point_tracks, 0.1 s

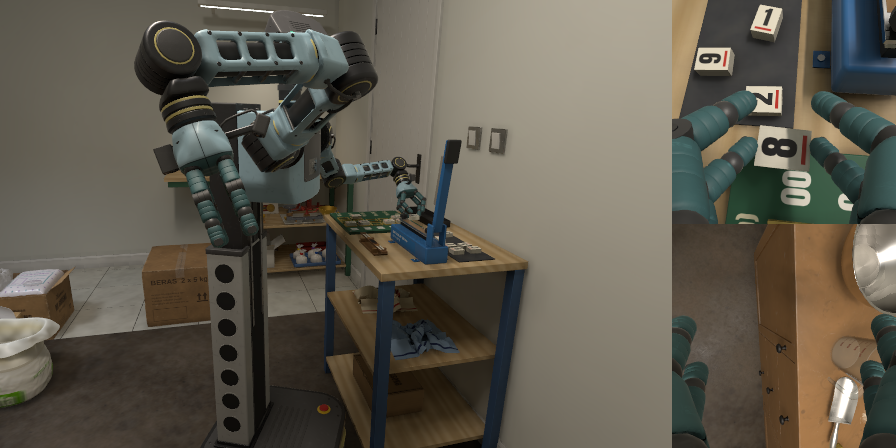R -126 8 512, 35 94 5, 23 -3 -97, 112, tips 19 -66 131, 19 66 131, -19 66 131, -19 -66 131. L 312 -47 1646, 25 87 -43, -94 12 -31, 35, tips 19 26 131, 19 -26 131, -19 -27 131, -19 27 131. Base. Camera 468, 2 -96 -27
0: (197.2, 137.7, 0.506)
1: (233.3, 230.3, 0.577)
2: (232.1, 228.3, 0.448)
3: (0.019, -0.066, 0.131)
4: (0.019, 0.066, 0.131)
5: (-0.019, 0.066, 0.131)
6: (-0.019, -0.066, 0.131)
10: (403.8, 186.1, 1.698)
11: (407.4, 211.8, 1.638)
12: (419.7, 210.3, 1.655)
13: (0.019, 0.026, 0.131)
14: (0.019, -0.026, 0.131)
15: (-0.019, -0.027, 0.131)
16: (-0.019, 0.027, 0.131)
base: (0.000, 0.000, 0.000)

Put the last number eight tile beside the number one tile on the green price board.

0: (197.2, 137.8, 0.506)
1: (233.3, 230.4, 0.576)
2: (232.1, 228.4, 0.448)
10: (389.6, 184.1, 1.737)
11: (392.6, 209.5, 1.678)
12: (404.7, 207.9, 1.695)
15: (-0.019, -0.023, 0.130)
16: (-0.019, 0.022, 0.130)
